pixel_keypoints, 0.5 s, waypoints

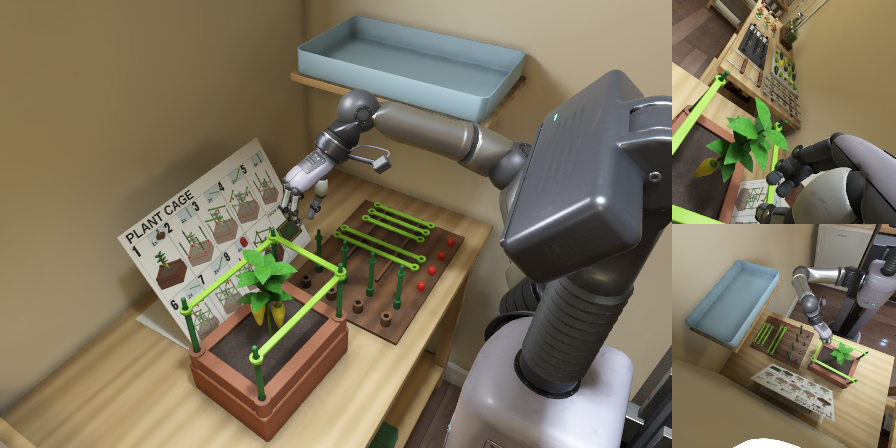R -56 -13 880, -10 78 62, -84 26 -47, 15, tips 12 26 104, 20 53 105, 5 53 105, -8 33 56. Base. Camera 1657, 1 -76 -65

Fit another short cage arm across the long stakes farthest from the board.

R489355496494445496471447504t500499501i500500500m500499500r500500500
